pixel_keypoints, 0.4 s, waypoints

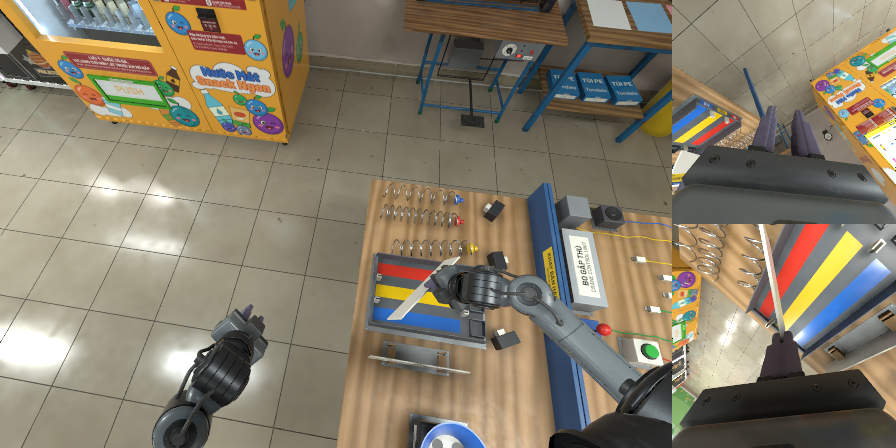R 253 163 852, -23 15 96, 56 83 1, 3. L -184 203 702, -4 -15 99, -63 -76 -14, 24. Base. Camera 1043, 0 -44 -90

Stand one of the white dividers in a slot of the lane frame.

R606566561592575554594582548 L401679501
